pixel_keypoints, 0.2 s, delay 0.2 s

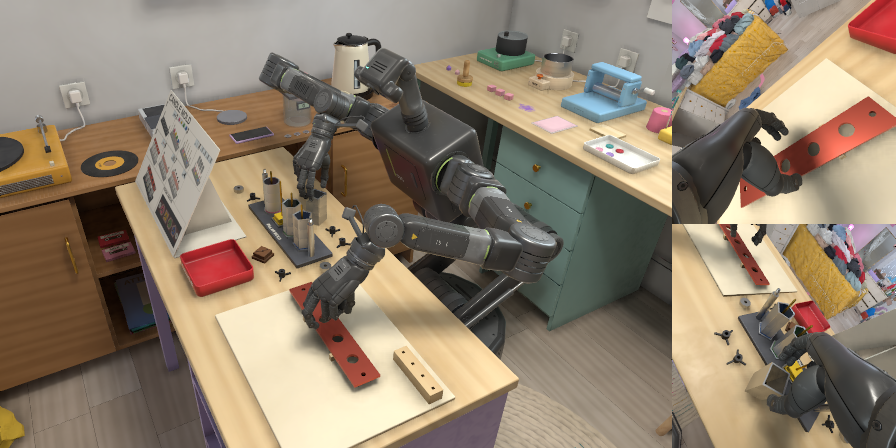R -52 -91 1500, 0 82 57, -52 49 -70, 54, tips 15 13 124, 24 82 126, 6 82 125, -10 40 66, -21 39 59. L -11 183 1158, 0 82 57, 88 -26 38, 61, tips 15 -9 124, 24 -85 125, 6 -85 125, -10 -40 66, -21 -39 60. Base. Camera 878, 0 -82 -57

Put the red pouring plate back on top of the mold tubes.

R478394506485448501474461511t500512500i500487500m500487500r500500500l500500500 L494564500512623501475644499t500500500i500500500m500500500r500500499l500500500 B500500500
